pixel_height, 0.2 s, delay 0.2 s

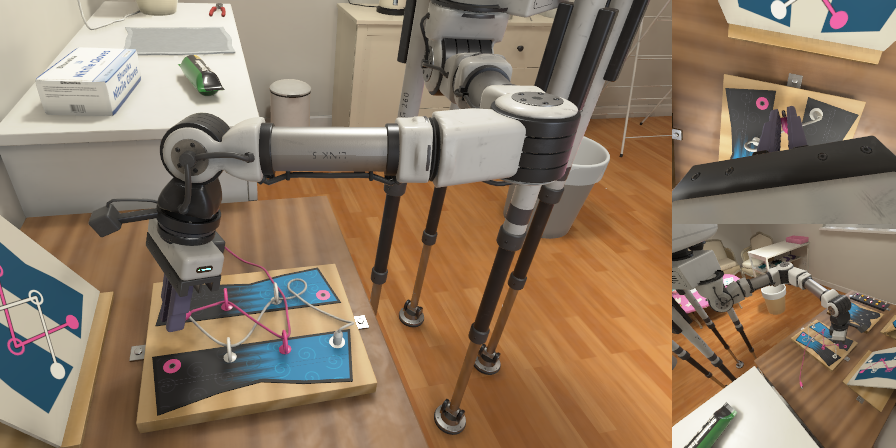R -178 439 403, -21 96 -18, -60 2 80, 10. Base. Camera 505, 4 58 82, 100 -6 0

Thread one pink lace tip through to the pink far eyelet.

R162338045494484511490 B500500500
